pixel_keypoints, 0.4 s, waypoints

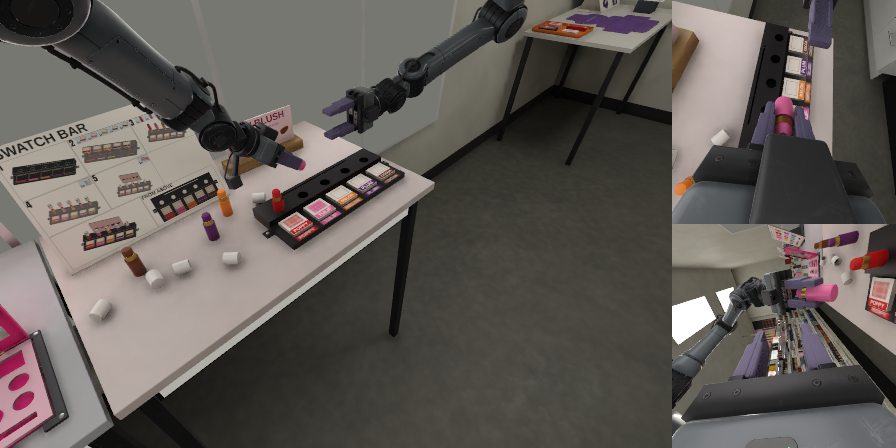R -12 -231 796, -73 48 -49, 5 74 67, 46. L -105 -148 804, 57 14 81, 68 46 -56, 26. Base. Camera 598, -4 -74 -67

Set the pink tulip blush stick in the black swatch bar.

R529324500493328500495368500 L442357578463416573458412554 B500500500
